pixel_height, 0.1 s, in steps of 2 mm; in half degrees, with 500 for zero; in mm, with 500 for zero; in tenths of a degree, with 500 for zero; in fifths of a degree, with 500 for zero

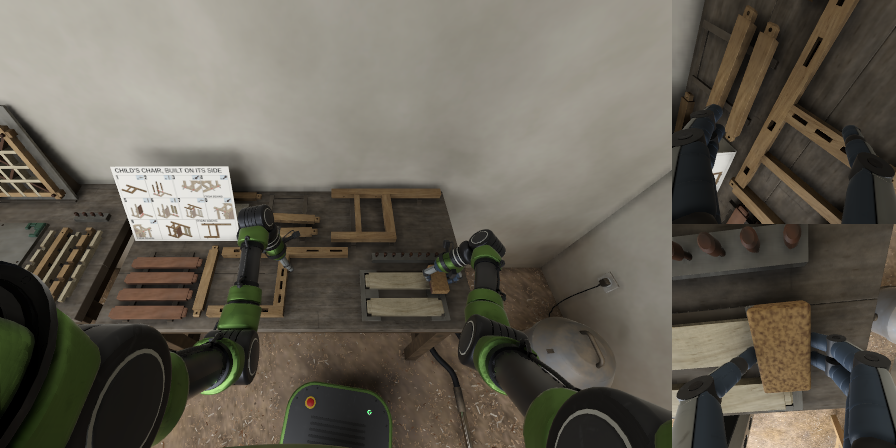R 363 923 409, 0 100 0, 100 0 0, 51, tips 0 -35 144, 12 33 145, -12 33 145. L -185 851 487, 2 90 44, 39 40 -83, 126, tips 0 75 145, 12 -74 147, -12 -74 147. Base. Head 8 55. Camera 1770, 0 82 57, 100 0 0

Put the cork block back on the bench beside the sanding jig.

R451285425500500500485t500532491i500474493m500474493 L282248460500500500500
